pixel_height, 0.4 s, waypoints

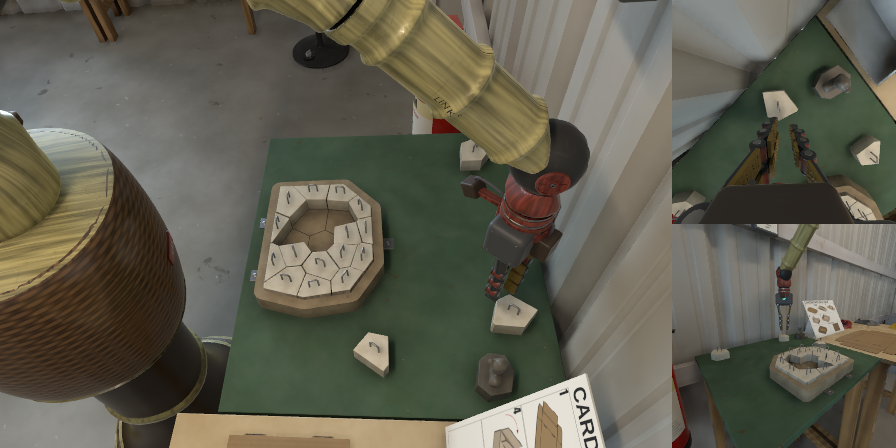R 187 688 386, -2 100 0, -70 -1 -71, 18. Base. Camera 780, -7 80 60, 100 9 0

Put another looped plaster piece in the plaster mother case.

R518297078499487498500 B500500500
